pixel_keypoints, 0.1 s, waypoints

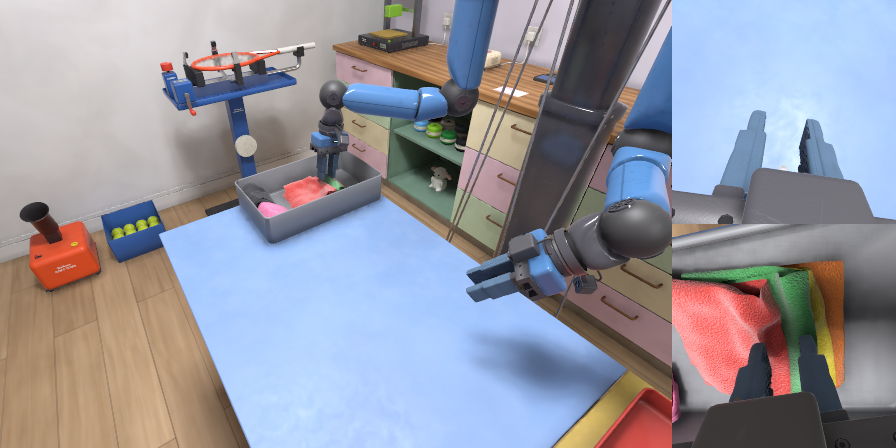R -28 -146 1067, -10 83 54, 83 -23 51, 25. L 234 100 607, -69 42 59, 28 -60 75, 30. Base. Camera 607, -3 -79 -62

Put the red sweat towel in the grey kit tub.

R493363498484424501497419500 L714549498639572499639605499 B500500500
